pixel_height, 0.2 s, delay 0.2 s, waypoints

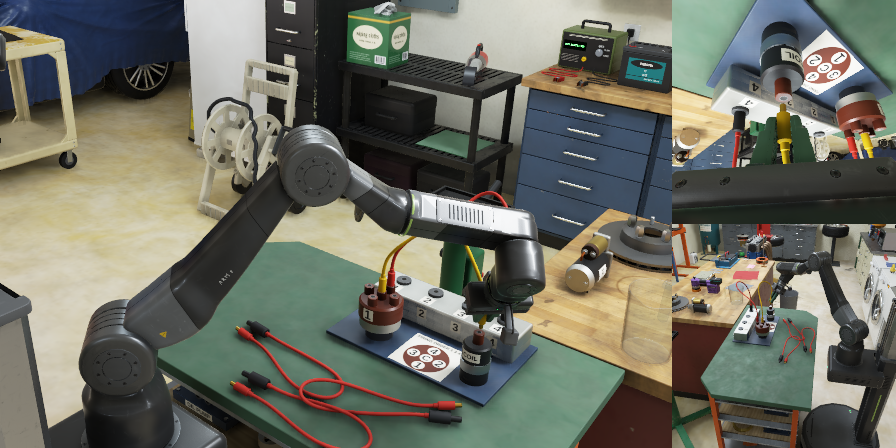R 294 744 1171, -6 78 62, -99 0 -10, 14. Base. Camera 904, 1 43 90, 100 -2 0

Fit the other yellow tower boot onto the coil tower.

R481317154500500500487 B500500500
